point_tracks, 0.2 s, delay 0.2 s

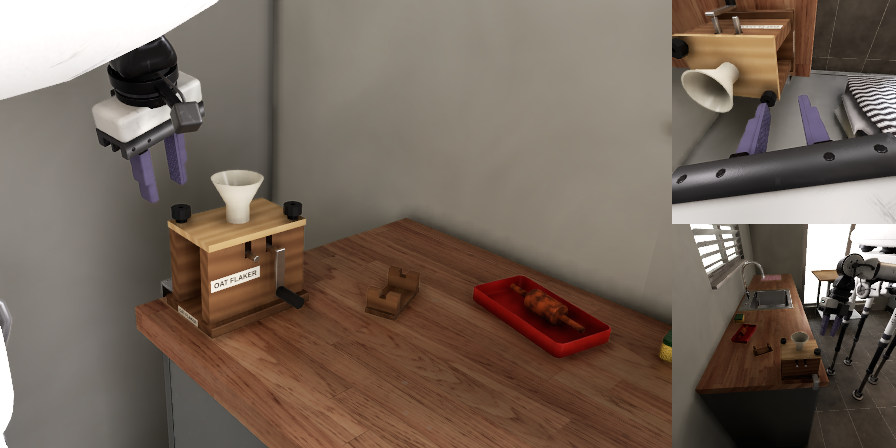R -203 -50 758, -4 74 67, -60 52 -61, 34. Base. Camera 1261, 5 -92 -38
0: (146.3, 91.5, 0.678)
1: (179.6, 170.0, 0.775)
2: (144.7, 192.0, 0.742)
base: (0.000, 0.000, 0.000)

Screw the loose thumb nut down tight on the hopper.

0: (119.7, 105.4, 0.591)
1: (153.2, 140.5, 0.718)
2: (145.7, 211.8, 0.676)
